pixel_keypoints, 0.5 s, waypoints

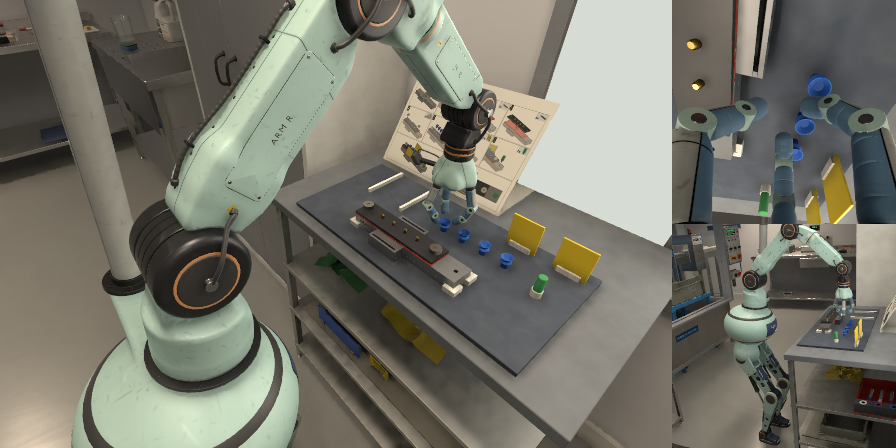R 249 -20 844, 2 79 61, 93 -23 28, 33, tips 0 -25 146, 22 13 146, -21 12 146. Base. Camera 597, -2 -79 -62

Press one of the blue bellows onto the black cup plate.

R620408536607485518613465549t500500500i500500500m500500500
